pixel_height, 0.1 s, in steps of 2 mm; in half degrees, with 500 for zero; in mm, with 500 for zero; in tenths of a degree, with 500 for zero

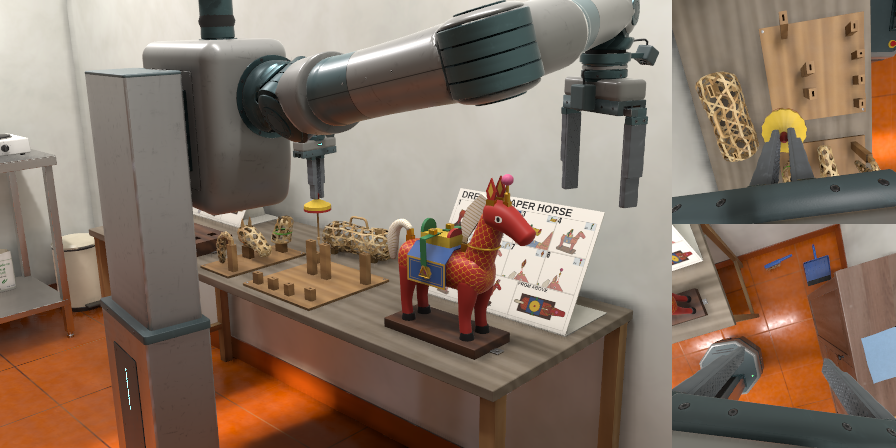R 386 254 1087, 0 100 0, 31 0 -95, 128. L -73 482 2130, 1 100 1, -74 1 -68, 13. Base. Camera 1427, -1 26 97, 100 4 0

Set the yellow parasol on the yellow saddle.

R597189587500500500500 L325184491500500500497 B500500500
